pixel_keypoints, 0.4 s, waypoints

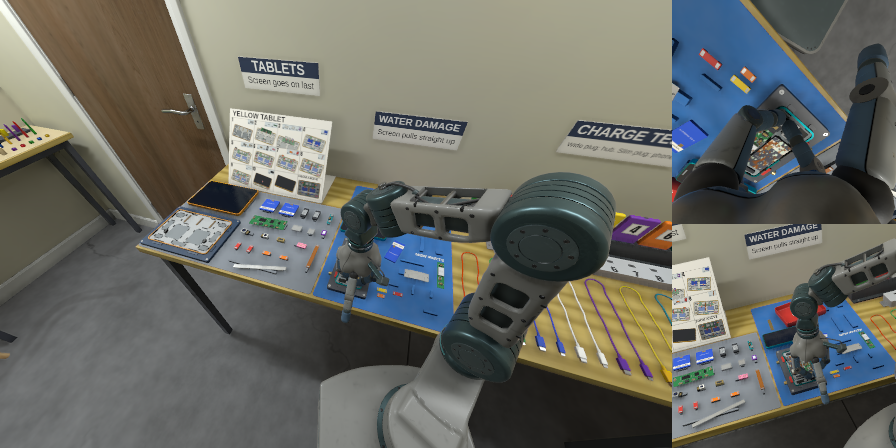R 56 157 682, 0 70 71, -96 -20 20, 0, tips 0 -10 158, 114 0 146, 0 9 158, -114 0 146. Base. Camera 633, 0 -70 -72

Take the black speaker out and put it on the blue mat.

R525534482524576486520574483t500511494i489500507m500485491r505500504 B500500500
